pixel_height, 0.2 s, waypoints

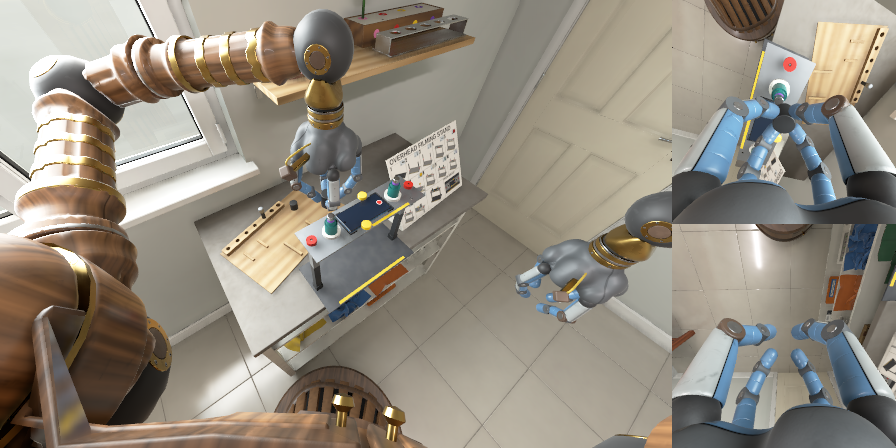R 480 559 222, 0 100 0, 19 0 98, 38, tips 0 -29 179, 28 0 179, 0 29 178, -28 0 179. L -19 399 393, -1 100 1, -98 0 -21, 25, tips 0 23 176, 23 0 176, 0 -22 176, -22 0 176. Base. Camera 808, 0 79 61, 100 0 0

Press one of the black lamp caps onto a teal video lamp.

R539293249500500500501t500500500i501500500m500499499r501500500 L329199402499500500485t500477485i469499480m500536473r530498481 B500500500
